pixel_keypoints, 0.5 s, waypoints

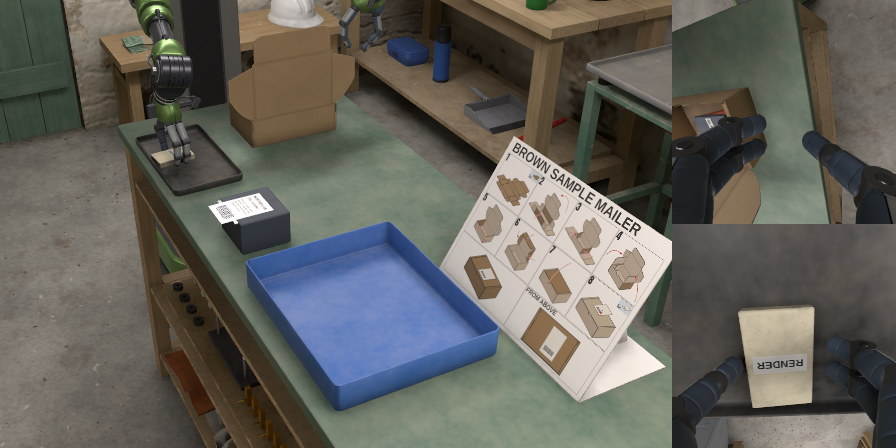R -395 -172 2126, 4 87 49, 58 37 -72, 70, tips 0 -44 146, 12 43 147, -12 43 147. L 55 -483 2350, -27 91 32, 94 18 28, 30, tips 0 24 146, 12 -23 146, -12 -23 147. Base. Camera 1878, 0 -84 -54

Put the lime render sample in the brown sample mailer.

R331325501329384502346404501t500497500i500500500m500500500 L532163500527233500512227500t500500500i500500500m500499500 B500500500
